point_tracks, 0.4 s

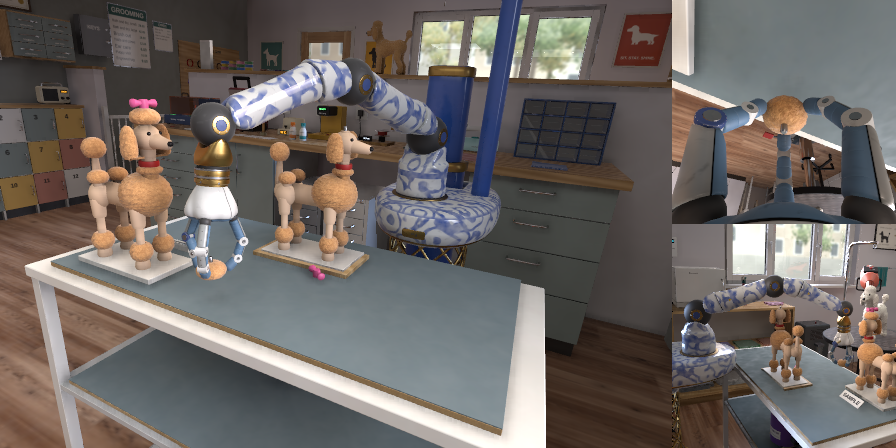R -230 76 728, -8 97 21, 88 17 -45, 47, tips 0 -30 146, 28 17 146, -27 15 146. Base. Camera 385, 5 -95 -31
0: (210.9, 199.7, 0.703)
1: (196.8, 260.3, 0.743)
2: (223.3, 268.2, 0.713)
3: (0.000, -0.030, 0.146)
4: (0.028, 0.017, 0.146)
5: (-0.027, 0.015, 0.146)
base: (0.000, 0.000, 0.000)

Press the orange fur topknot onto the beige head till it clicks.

0: (227.2, 147.3, 0.695)
1: (215.2, 212.0, 0.732)
2: (236.6, 216.5, 0.709)
3: (0.000, -0.022, 0.144)
4: (0.018, 0.011, 0.142)
5: (-0.017, 0.010, 0.143)
